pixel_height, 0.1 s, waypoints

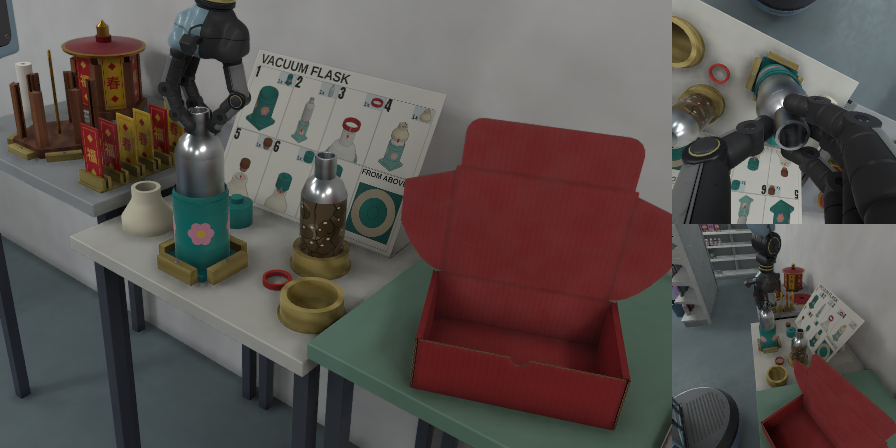R -190 390 1075, -13 99 2, -95 -13 27, 30, tips 0 -22 176, 30 8 174, 0 31 180, -30 8 174. Camera 622, 3 47 88, 100 -6 0

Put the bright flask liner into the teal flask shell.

R204144183500500500485t500518493i500500500m500469489r500501500
